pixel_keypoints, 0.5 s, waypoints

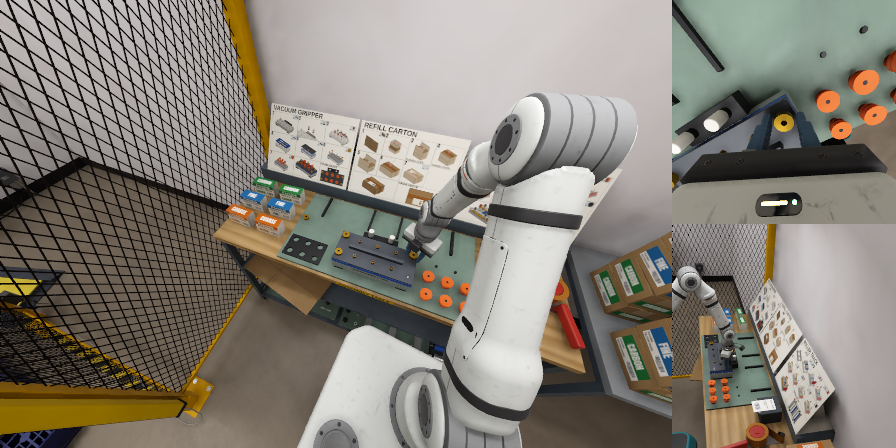R 276 110 795, 0 62 78, 68 57 -45, 35. Base. Camera 1573, 0 -62 -79

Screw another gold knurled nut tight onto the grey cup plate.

R586515499574541489579548509 B501500500
